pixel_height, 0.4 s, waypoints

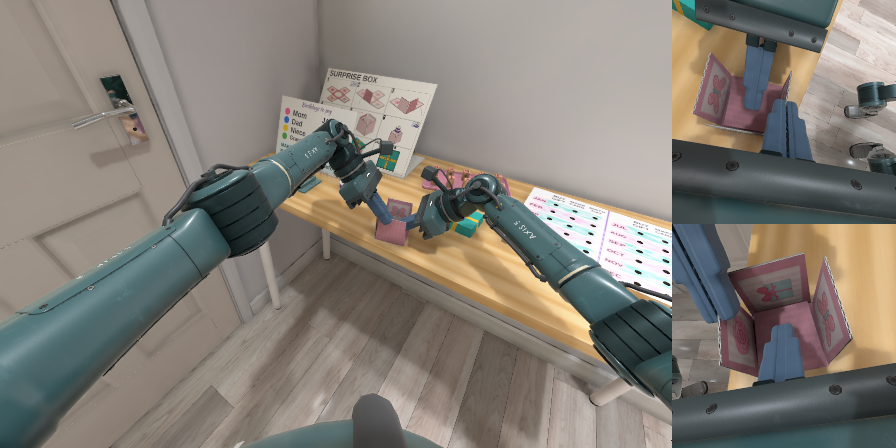R 145 431 506, -68 67 30, 40 -1 92, 0. L 111 382 481, 59 77 -25, -38 0 -92, 0. Base. Camera 453, 0 64 77, 100 0 0

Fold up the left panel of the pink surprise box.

R415222049500500500501 L386217072499501499499 B500500500
